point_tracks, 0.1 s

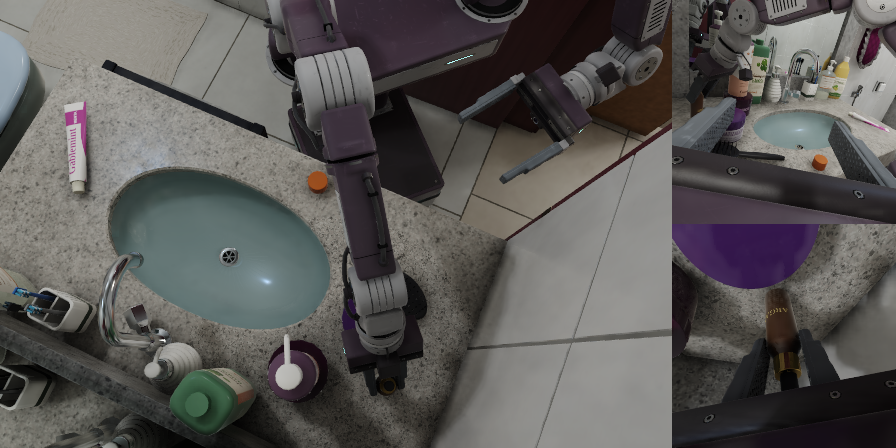R 81 259 878, 11 68 72, 97 -22 6, 35. L 232 -121 827, -85 52 -3, -51 -83 21, 104. Camera 1005, 0 -24 -97
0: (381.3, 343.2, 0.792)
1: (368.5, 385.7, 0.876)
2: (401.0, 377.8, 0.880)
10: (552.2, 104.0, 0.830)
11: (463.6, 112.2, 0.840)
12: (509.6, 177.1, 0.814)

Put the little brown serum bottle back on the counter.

0: (381.4, 342.5, 0.795)
1: (360.1, 387.1, 0.879)
2: (409.6, 375.0, 0.884)
